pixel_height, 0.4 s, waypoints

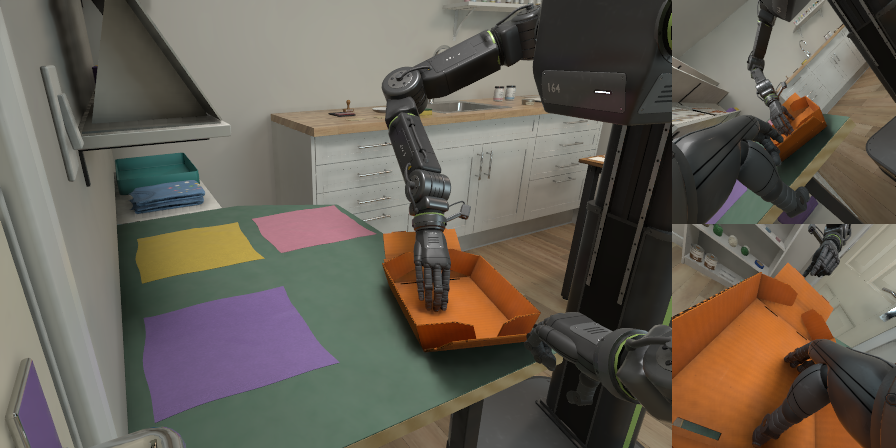R 186 421 706, -1 100 0, -3 0 -100, 81, tips 12 -11 103, 18 89 104, 4 90 105, -10 90 103, -23 86 87. L 261 353 414, -9 91 41, 19 42 -89, 48, tips 14 -2 101, 14 -82 104, 4 -44 89, -9 -33 76, -17 -30 63. Base. Camera 435, 0 37 93, 100 1 0

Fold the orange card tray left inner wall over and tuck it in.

R435293008503500499499t500500500i500500500m500504501r500500500l500501500 L554366082500500500532t499513502i504493499m499455516r499446527l493446525 B500500500
